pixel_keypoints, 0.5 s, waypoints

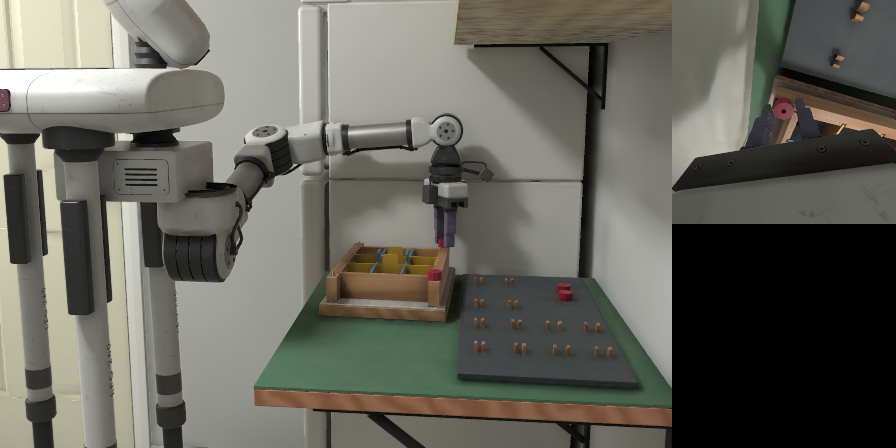R 223 32 1665, 1 98 18, 32 17 -93, 31. Base. Camera 1303, -1 -98 -18

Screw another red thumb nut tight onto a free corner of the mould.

R608435500599520494614524507 B500500500
